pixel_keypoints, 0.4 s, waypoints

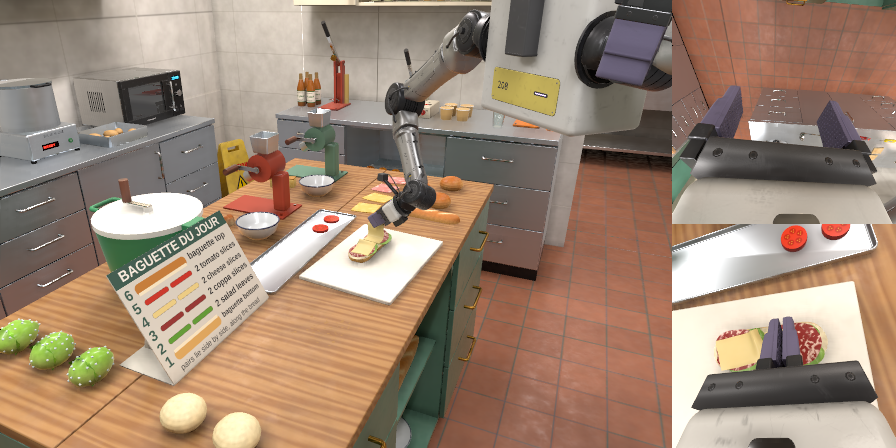R 118 -12 1563, -68 41 61, 49 -37 79, 3. L 285 -156 503, -14 88 44, 53 -31 79, 94. Base. Camera 732, -1 -91 -41

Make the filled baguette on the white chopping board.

R570474519538503514543496522 B500500500
